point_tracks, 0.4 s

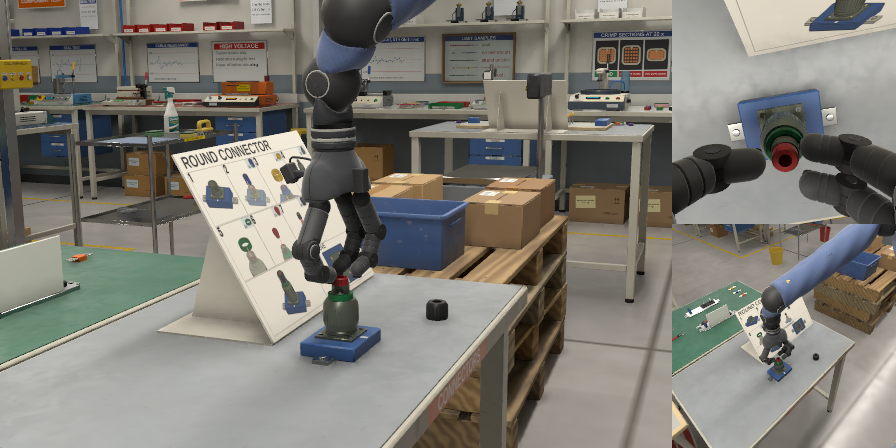R 4 73 1200, 4 98 21, 59 -19 78, 24, tips 0 -25 158, 15 21 160, -15 23 159. Camera 1246, -2 -98 -19
0: (334.8, 189.8, 1.176)
1: (328.5, 280.5, 1.183)
2: (347.7, 272.9, 1.218)
3: (0.000, -0.025, 0.158)
4: (0.015, 0.021, 0.160)
5: (-0.015, 0.023, 0.159)

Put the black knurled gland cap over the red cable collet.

0: (365.2, 167.1, 1.209)
1: (358.4, 256.9, 1.207)
2: (375.8, 247.5, 1.259)
3: (0.000, -0.032, 0.159)
4: (0.015, 0.030, 0.160)
5: (-0.015, 0.030, 0.160)
